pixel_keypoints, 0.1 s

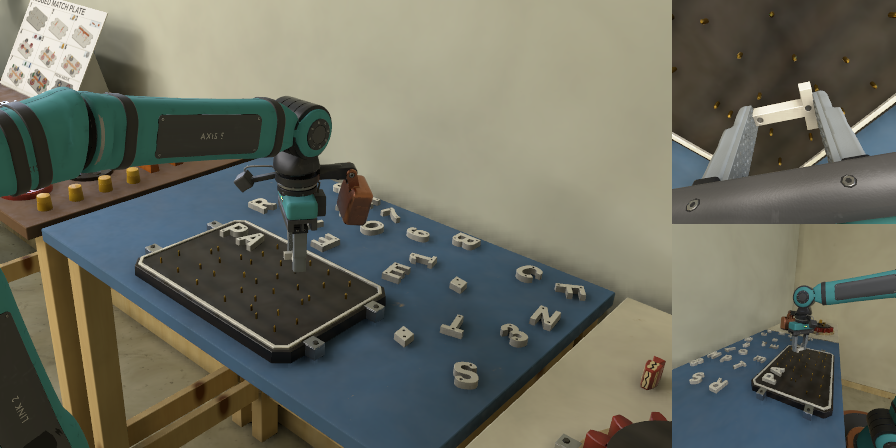R -65 53 1194, -3 90 44, -21 -43 88, 47. Camera 652, 4 -89 -44

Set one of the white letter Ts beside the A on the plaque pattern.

R448430536442537540453515531
